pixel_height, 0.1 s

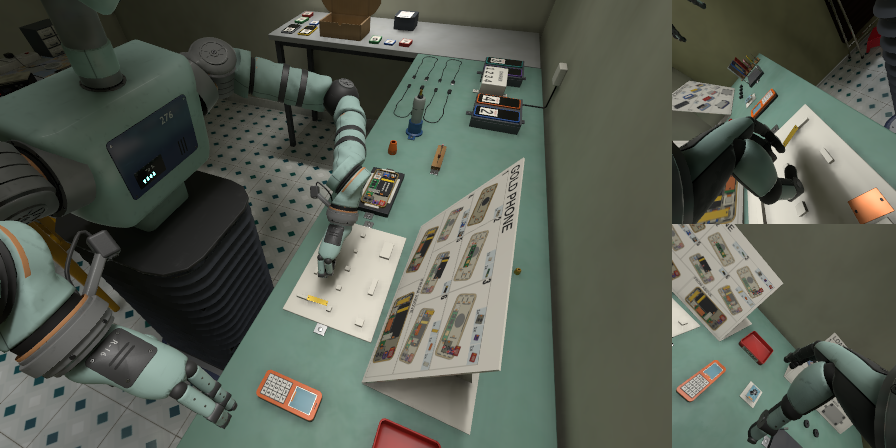R -164 361 99, 0 100 0, 93 0 -38, 81, tips 13 -10 103, 18 89 104, 3 90 105. L -26 587 408, 0 100 1, 32 -1 95, 12, tips 14 -22 90, 14 -57 91, 6 -37 62. Base. Camera 629, -2 74 68, 100 2 0

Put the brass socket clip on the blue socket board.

R186388267 L321282041499496500499t500500500i500500500m500500500 B500500500
